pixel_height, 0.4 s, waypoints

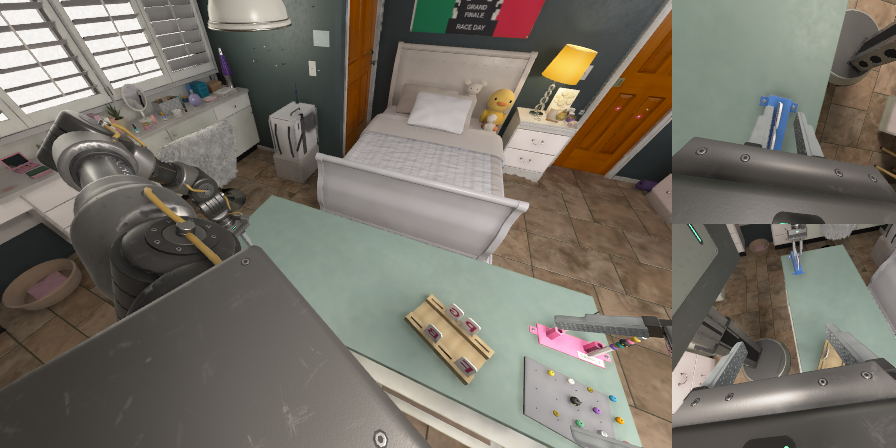R 278 311 59, -68 64 35, 40 -8 91, 110. L -316 659 501, 32 94 -15, -41 0 -91, 30. Base. Camera 798, 0 72 69, 100 0 0

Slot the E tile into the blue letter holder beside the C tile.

R577373486 L244246172500500500500 B500500500
